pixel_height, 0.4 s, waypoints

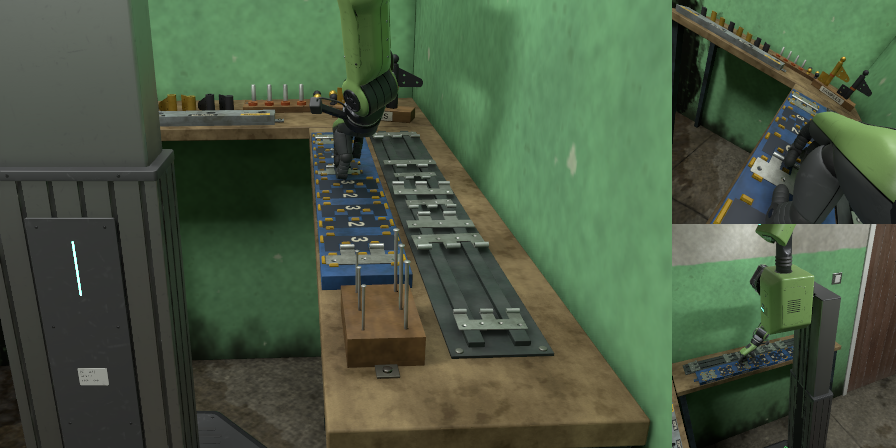R 5 387 1217, -13 98 12, -6 -13 99, 14, tips 18 26 106, 18 66 108, 7 44 67, -10 41 60. Base. Camera 406, 0 37 93, 100 0 0

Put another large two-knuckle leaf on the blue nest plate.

R338169026499500503501t500500500i499500500m500500508r500500505 B500500500
